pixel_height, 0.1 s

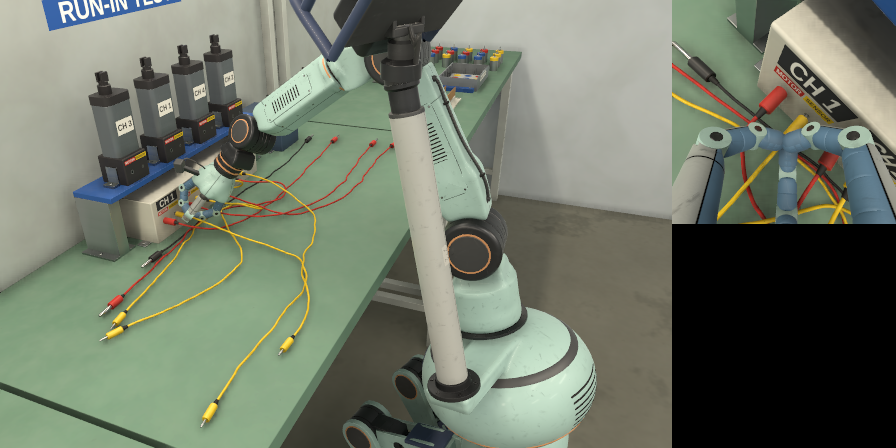R -347 589 1130, -66 75 2, 9 5 99, 0, tips 0 -7 133, 7 3 129, -6 8 134. Base. Camera 631, -1 48 88, 100 3 0

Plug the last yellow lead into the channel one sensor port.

R182214043501500501502t500514489i487493490m517485482 B500500500
